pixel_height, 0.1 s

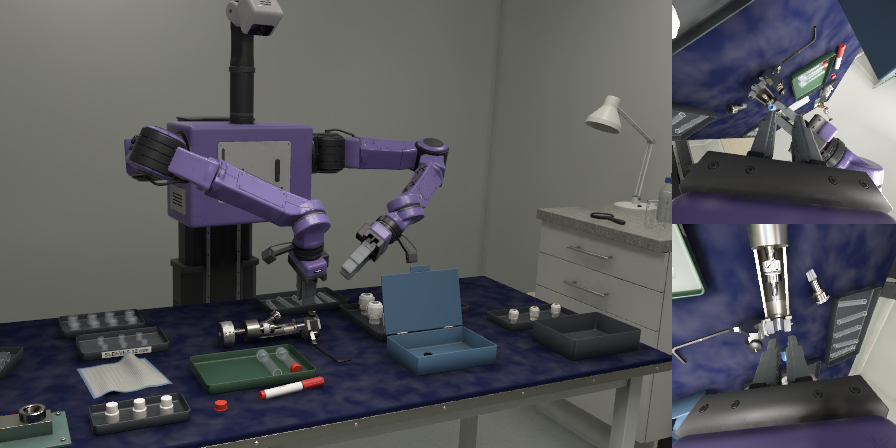R -51 482 1563, -2 92 39, -50 -34 80, 13. L 43 425 1596, -64 60 -47, 5 -58 -81, 25. Base. Camera 581, 1 20 98, 100 -4 0

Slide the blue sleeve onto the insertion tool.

R292301085484507508497 L343269158522485495500 B500500500
